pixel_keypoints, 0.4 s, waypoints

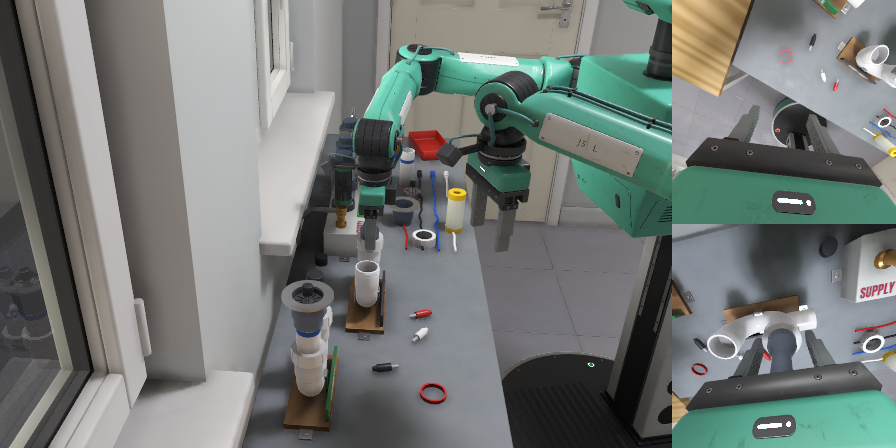R 71 21 1378, -1 87 49, 10 -49 87, 61. L 236 10 1051, -1 87 49, -27 -47 84, 70. Base. Camera 828, 1 -88 -48

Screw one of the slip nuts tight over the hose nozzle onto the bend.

R536434500548527507520503494 L661401500 B500500500
